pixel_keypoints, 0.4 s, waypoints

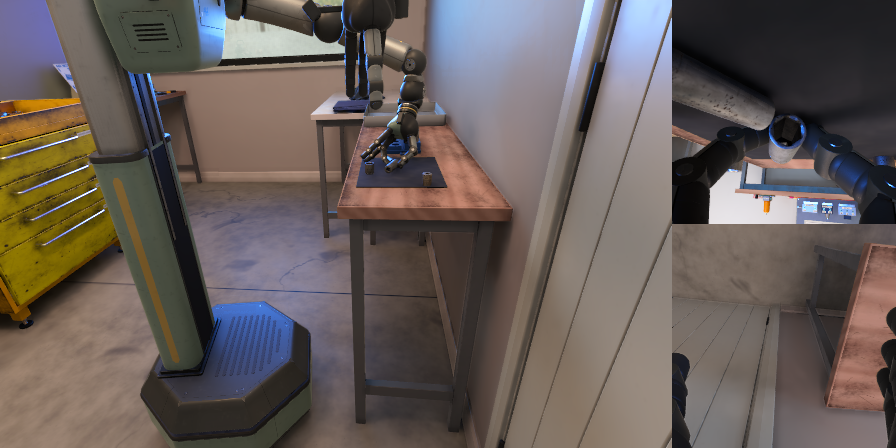R 52 -211 569, 4 90 44, -5 -44 90, 126, tips 0 -75 145, 23 74 147, 0 74 147, -23 74 147. L 171 -181 1043, -27 95 -16, 89 18 -43, 17, tips 0 19 145, 23 -97 134, 0 -15 146, -23 -90 140. Base. Camera 1128, -5 -90 -44

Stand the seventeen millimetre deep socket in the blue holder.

R531171500538310500526295500 L568334496562390499555390493t500481492i500509506m500525488r500502501 B500500500
